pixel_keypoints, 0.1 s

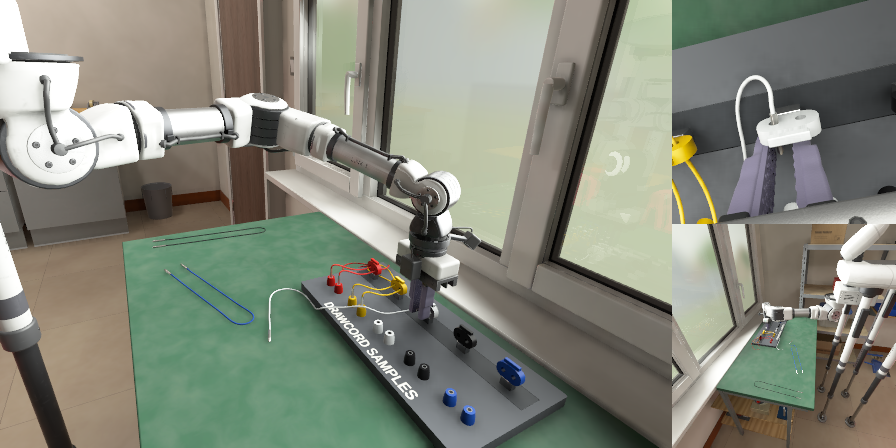R 155 157 712, -4 93 37, 48 34 -81, 14. Base. Camera 452, 3 -93 -37

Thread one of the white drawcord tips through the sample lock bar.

R590538500578621492586629508
